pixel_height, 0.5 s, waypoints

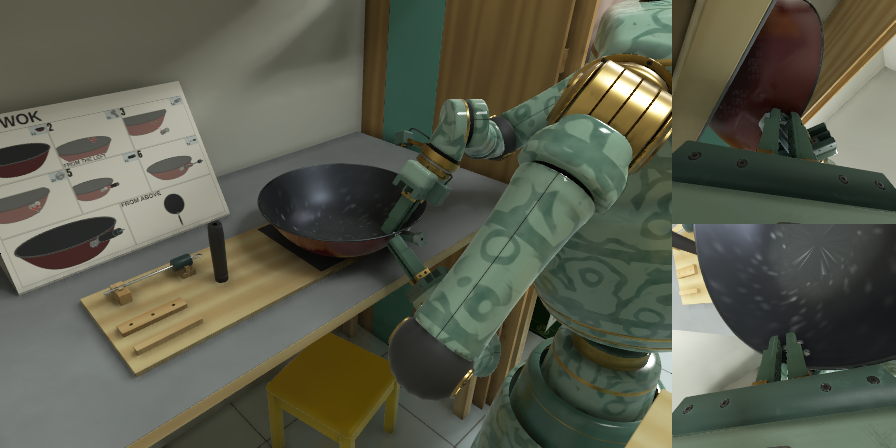R 99 439 750, -51 85 -12, 51 42 75, 9. L 107 463 728, -56 -56 61, 5 -76 -65, 12. Base. Camera 537, 0 50 87, 100 -1 0

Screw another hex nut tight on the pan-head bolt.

R390226098500500500498 L396244077470471533488 B500500500
